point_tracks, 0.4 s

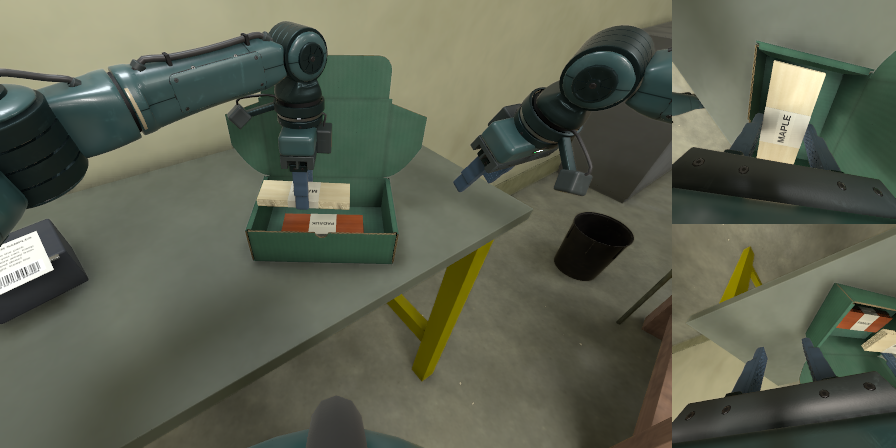R 220 -71 503, -20 38 90, -91 27 -32, 50. L -52 -56 540, -1 76 65, 4 -65 76, 55. Base. Head 0 42. Camera 436, 0 -74 -67
0: (535.1, 127.2, 0.395)
1: (493.2, 172.5, 0.514)
2: (458.8, 182.6, 0.492)
10: (299.5, 119.9, 0.462)
11: (306.1, 177.2, 0.568)
12: (300.9, 202.9, 0.512)
base: (0.000, 0.000, 0.000)
head: (0.001, 0.731)

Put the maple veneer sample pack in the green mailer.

0: (535.3, 127.3, 0.395)
1: (493.2, 172.6, 0.514)
2: (458.8, 182.6, 0.492)
10: (319.5, 125.1, 0.479)
11: (322.5, 179.9, 0.584)
12: (320.0, 203.4, 0.532)
